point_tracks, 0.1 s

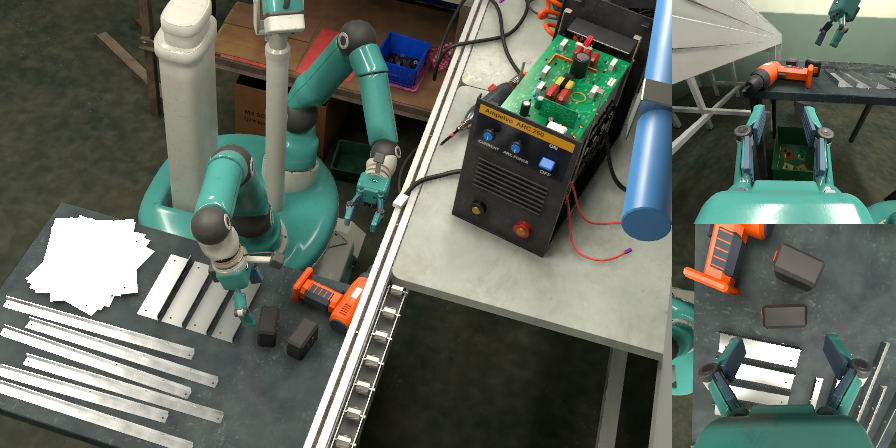R -164 157 1947, 29 66 69, -8 74 -67, 95. L 57 -6 2207, -27 70 -66, -96 -24 14, 48. Camera 2342, 6 -67 -74
0: (231.5, 263.6, 1.864)
1: (256.9, 279.1, 1.986)
2: (249.2, 324.9, 1.909)
10: (373.3, 184.5, 2.286)
11: (345.8, 216.7, 2.212)
12: (374.9, 224.0, 2.202)

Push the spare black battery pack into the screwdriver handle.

0: (235.0, 270.9, 1.879)
1: (260.2, 285.9, 2.000)
2: (252.2, 331.6, 1.923)
10: (373.3, 184.6, 2.286)
11: (345.8, 216.8, 2.212)
12: (374.9, 224.0, 2.202)
